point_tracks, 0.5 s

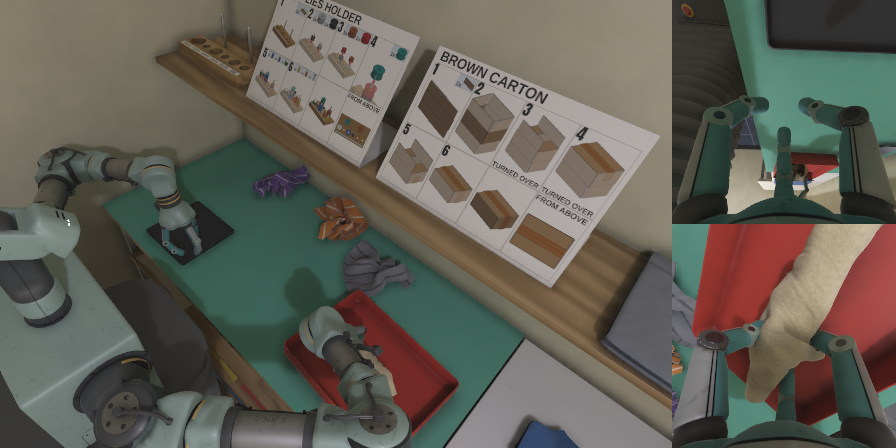R 35 314 1069, 26 43 86, -68 72 -15, 26, tips 0 -30 147, 12 13 143, -11 12 142. L -409 66 1220, 16 81 56, 18 -58 79, 39, tips 0 27 146, 24 -14 147, -24 -14 147. Base. Camera 1043, 6 -70 -71
0: (336.9, 340.5, 0.965)
1: (355.6, 343.0, 1.072)
2: (343.0, 357.0, 1.065)
3: (0.000, -0.030, 0.147)
4: (0.012, 0.013, 0.143)
5: (-0.011, 0.012, 0.142)
10: (174.1, 211.2, 1.153)
11: (194.5, 240.0, 1.244)
12: (185.1, 253.1, 1.197)
13: (0.000, 0.027, 0.146)
14: (0.024, -0.014, 0.147)
15: (-0.024, -0.014, 0.147)
base: (0.000, 0.000, 0.000)

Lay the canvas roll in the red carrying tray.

0: (334.1, 345.1, 0.967)
1: (345.1, 355.9, 1.071)
2: (336.1, 365.1, 1.061)
3: (0.000, -0.013, 0.141)
4: (0.006, 0.003, 0.139)
5: (-0.007, 0.004, 0.139)
10: (174.1, 211.3, 1.154)
11: (194.6, 240.1, 1.244)
12: (185.1, 253.2, 1.197)
15: (-0.023, -0.014, 0.147)
